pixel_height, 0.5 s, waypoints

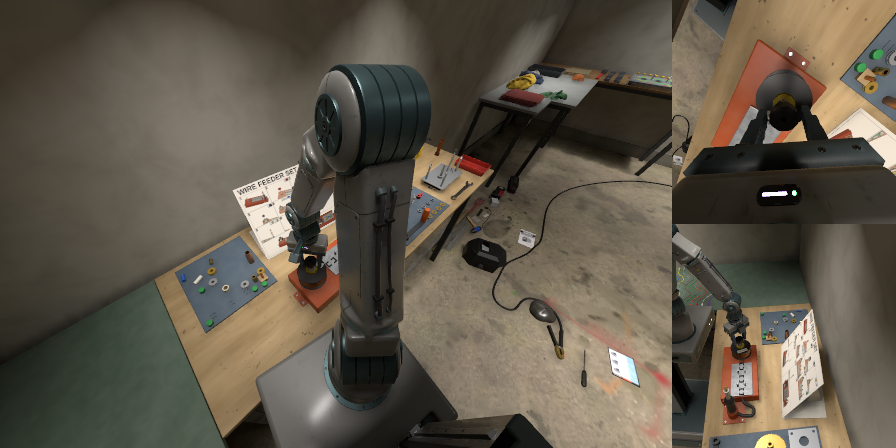R -82 611 402, 0 100 0, -99 0 16, 48. Base. Camera 765, 0 73 68, 100 0 0

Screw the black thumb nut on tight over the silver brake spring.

R310261153500498500487 B500500500
